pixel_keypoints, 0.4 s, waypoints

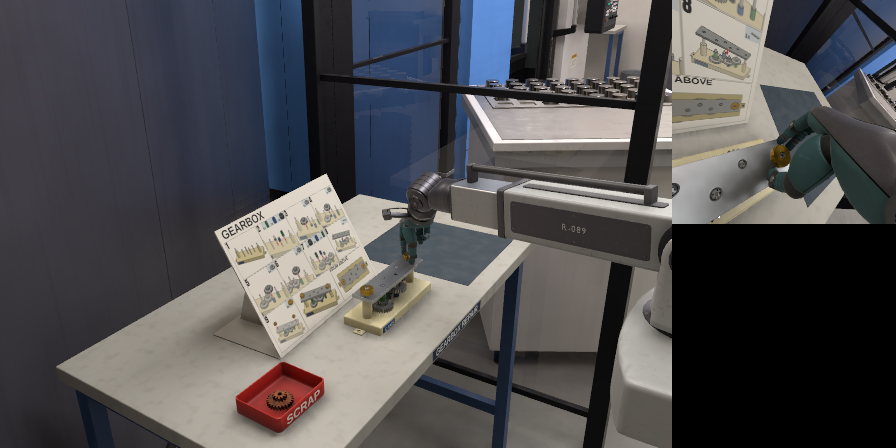R 181 75 1544, 4 93 37, -9 -37 92, 37, tips 15 22 122, 24 74 123, 6 73 123, -9 31 76, -18 32 68. Base. Camera 778, -3 -92 -39

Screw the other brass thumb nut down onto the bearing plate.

R573475499584547506561538494t500500500i500500500m500499500r500500502l500501502
